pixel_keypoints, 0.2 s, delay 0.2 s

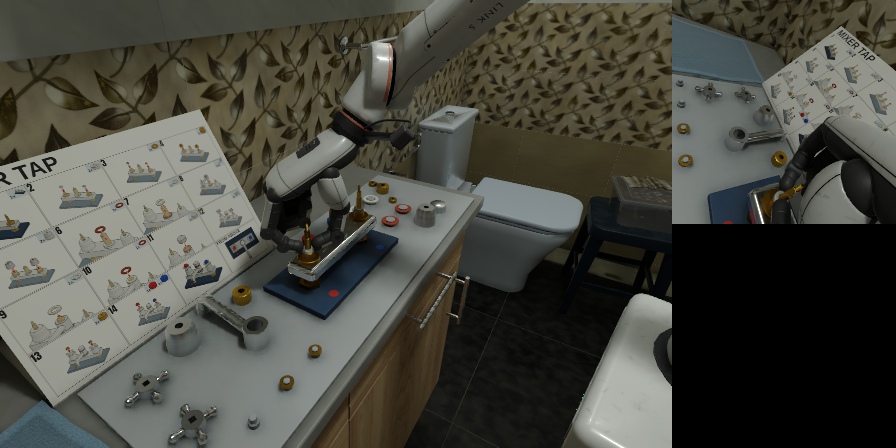R -49 42 634, 2 88 48, -98 11 -16, 3, tips 24 48 155, 26 80 157, 9 62 95, -14 59 85, -30 57 77. Base. Camera 453, -2 -86 -52

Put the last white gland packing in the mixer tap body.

R465435500477536501460539499t500497500i500503500m500500500r500500500l501500500 B500500500
